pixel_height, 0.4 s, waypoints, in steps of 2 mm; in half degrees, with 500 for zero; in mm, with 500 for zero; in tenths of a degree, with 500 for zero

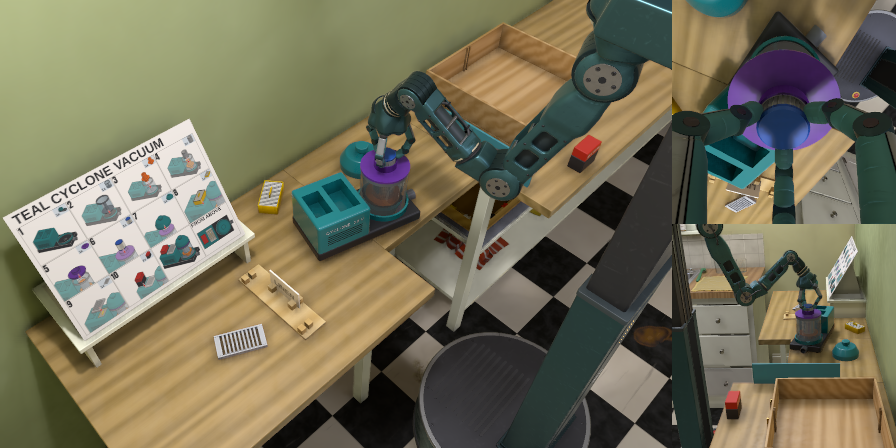R 121 1034 1130, -1 100 1, 62 1 -78, 42, tips 0 -30 152, 25 14 151, -25 14 152. Base. Camera 2096, 0 75 66, 100 0 0

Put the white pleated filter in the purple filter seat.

R385155528499500499485t500508497i490494496m510494496 B500500500
